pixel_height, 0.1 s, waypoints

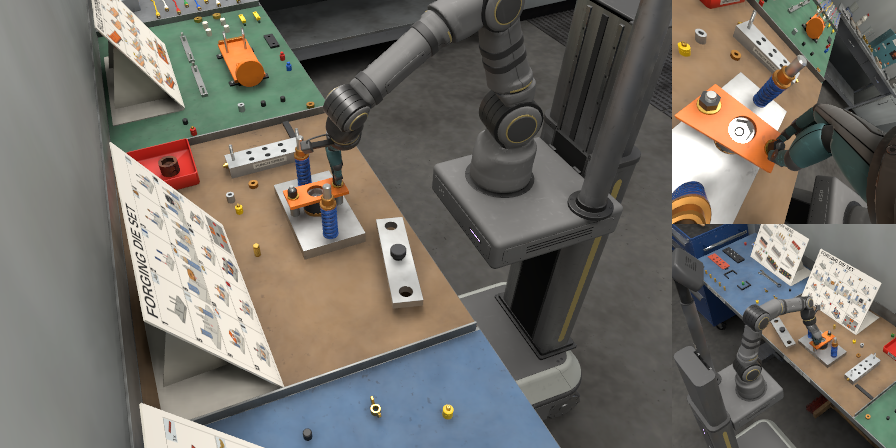R -37 734 917, 4 98 -17, -20 18 96, 5, tips 13 27 104, 13 52 106, 6 38 53. Base. Camera 825, -4 69 73, 100 5 0

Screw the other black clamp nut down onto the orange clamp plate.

R337176090501578501495t503514496i502484494m500500500 B500500500
